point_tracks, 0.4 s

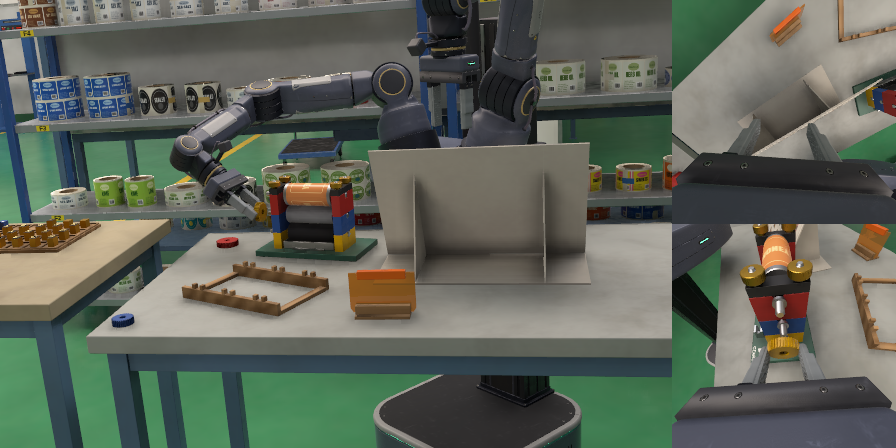R -186 -30 1996, 77 62 -15, -40 27 -88, 41. L 215 -193 1591, 8 96 26, -61 -16 77, 66. Base. Camera 565, -8 -96 -26
0: (217.3, 178.9, 2.015)
1: (261.7, 206.9, 2.023)
2: (249.4, 213.6, 1.969)
10: (447.5, 54.7, 1.560)
11: (433.9, 118.3, 1.624)
12: (467.2, 121.4, 1.558)
base: (0.000, 0.000, 0.000)

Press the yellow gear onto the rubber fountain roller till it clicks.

0: (219.4, 187.7, 2.018)
1: (262.8, 216.1, 2.022)
2: (252.5, 222.0, 1.977)
